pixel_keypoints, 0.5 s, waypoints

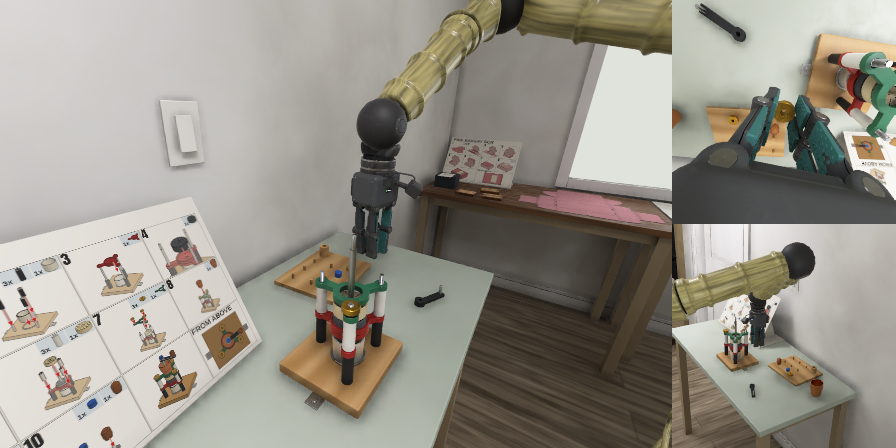R 71 41 619, -4 93 36, -68 24 -70, 23. Base. Camera 423, 3 -94 -35

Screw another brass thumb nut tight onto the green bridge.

R552426290546526312544539298 B500500500
